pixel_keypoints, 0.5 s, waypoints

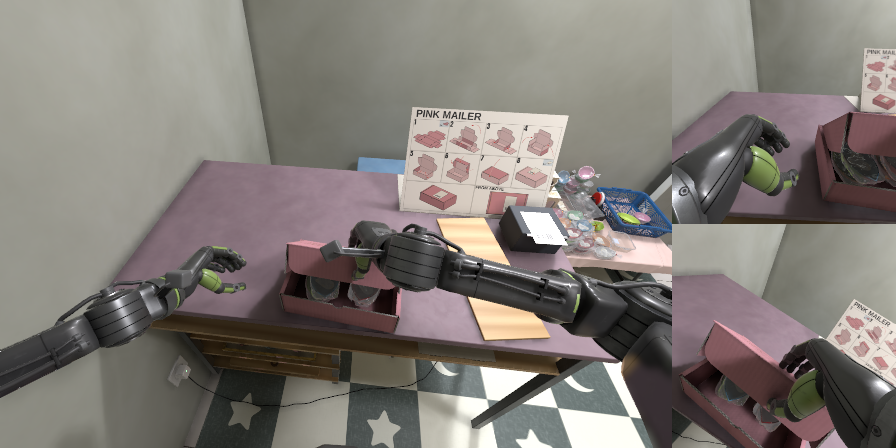R 40 72 592, -22 57 79, -1 -81 58, 48, tips 16 15 125, 21 77 126, 4 79 125, -13 74 121, -27 75 109. L -200 104 611, 60 33 73, 22 81 -55, 35, tips 15 -22 124, 21 -71 125, 4 -72 126, -12 -72 122, -27 -74 109. Base. Head 3 46. Camera 1430, 1 -70 -71

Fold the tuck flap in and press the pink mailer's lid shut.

R533550495518597535516551506t500500500i499498500m500501500r500501500l500500500 L347553500404590503402558498t500500500i500499500m500500500r500500500l500500500 B500500500
